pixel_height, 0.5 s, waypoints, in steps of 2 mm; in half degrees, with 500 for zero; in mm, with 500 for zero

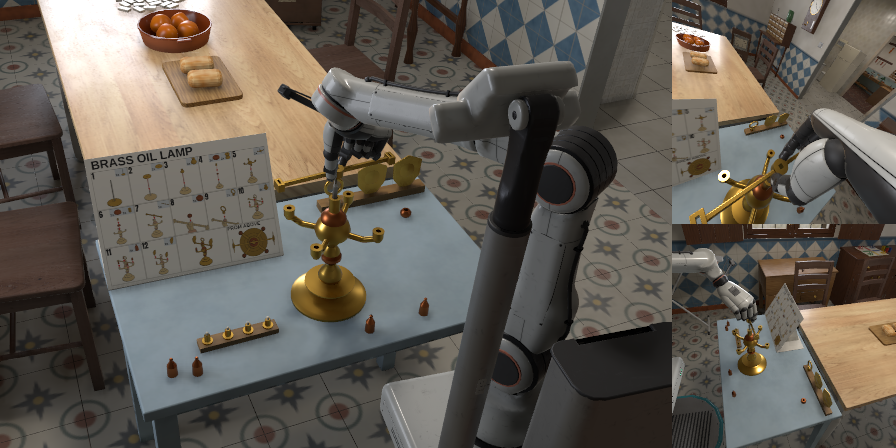R 48 866 1299, -15 98 12, 47 -3 88, 12, tips 21 43 176, 22 88 178, 9 64 89, -14 61 79, -32 60 72. Camera 1975, 3 62 79, 100 -5 0

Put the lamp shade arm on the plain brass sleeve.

R336168552500500500488t501514496i502486496m500500500r500500500l501500500
